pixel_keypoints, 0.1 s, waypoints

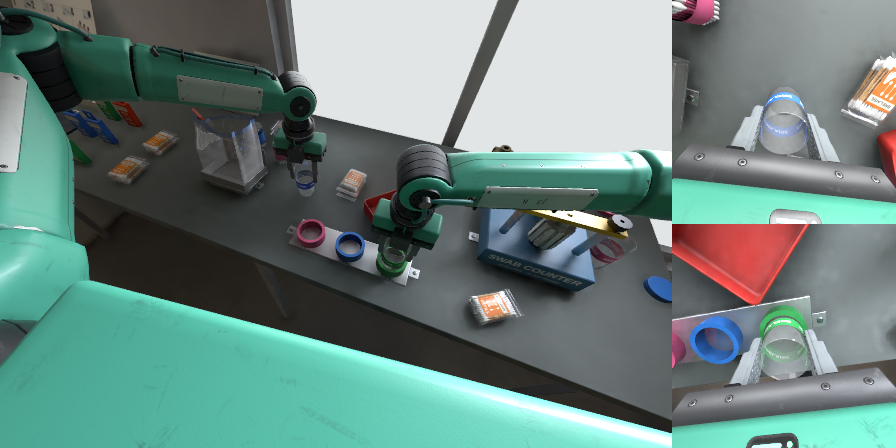R 124 55 542, 1 57 82, 93 30 -22, 49. L -81 -127 681, -1 59 81, 97 20 -14, 50. Base. Camera 539, 0 -58 -81

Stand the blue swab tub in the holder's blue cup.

R571487504538528507579549499 L463368501480429502456424501 B500500500
